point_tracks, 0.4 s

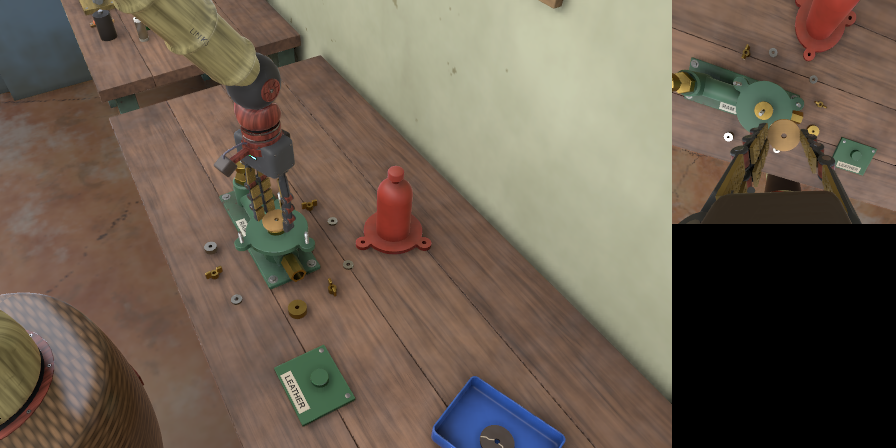R -111 -19 1033, 4 70 72, 76 45 -48, 50. Camera 902, -3 -69 -72
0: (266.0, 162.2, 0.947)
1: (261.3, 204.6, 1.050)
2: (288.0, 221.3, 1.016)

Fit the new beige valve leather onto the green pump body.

0: (262.2, 152.6, 0.997)
1: (258.4, 194.6, 1.098)
2: (282.7, 208.4, 1.068)
